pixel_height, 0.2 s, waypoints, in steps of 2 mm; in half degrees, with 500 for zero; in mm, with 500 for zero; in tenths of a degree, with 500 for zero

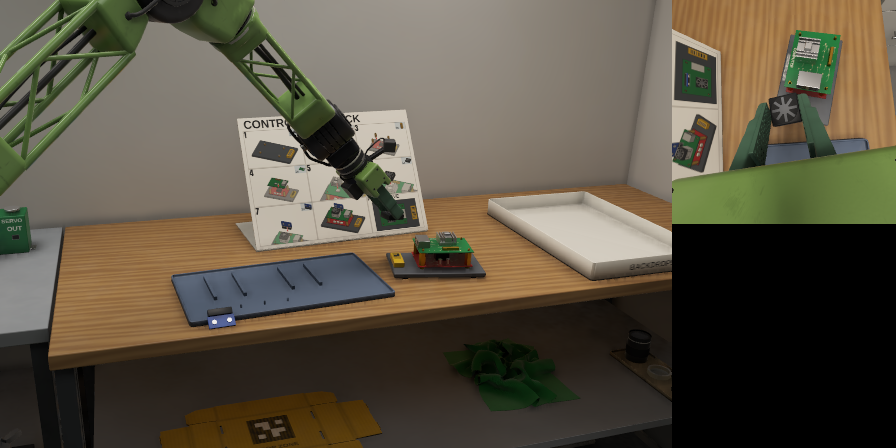R 128 470 1402, 60 76 25, 46 -8 -89, 35. Base. Camera 1402, 1 33 94, 100 -2 0

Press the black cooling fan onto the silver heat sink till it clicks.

R443216464509540495491 B500500500
